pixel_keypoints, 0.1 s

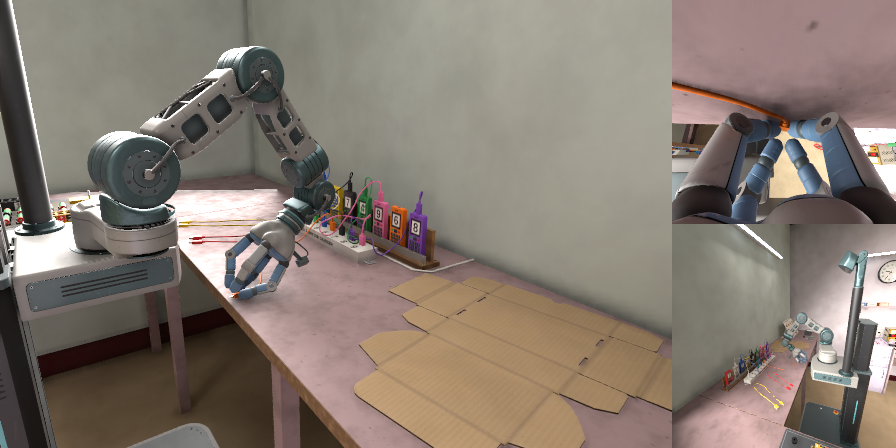R -202 128 904, -59 76 -28, 11 -27 -96, 15, tips 0 -18 157, 19 0 156, 0 15 156, -15 0 156. Base. Camera 416, 1 -95 -30

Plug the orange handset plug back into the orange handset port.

R431528490394596489392593495t500501500i498500500m500500500r500500500
